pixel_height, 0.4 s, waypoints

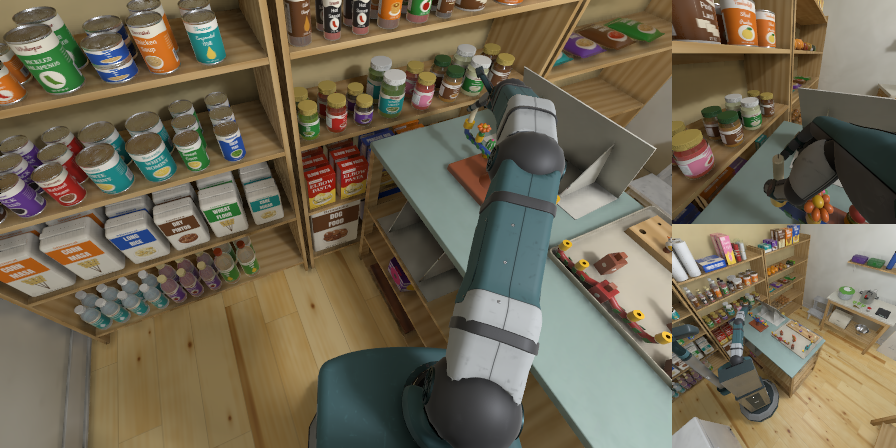R 433 567 850, -31 76 57, 87 -1 49, 20, tips 15 22 124, 15 71 125, 6 43 73. Base. Head 0 54. Camera 768, 0 81 58, 100 0 0

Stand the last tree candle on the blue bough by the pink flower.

R490102231500500500499t500500500i500501500m500501502 B500500500
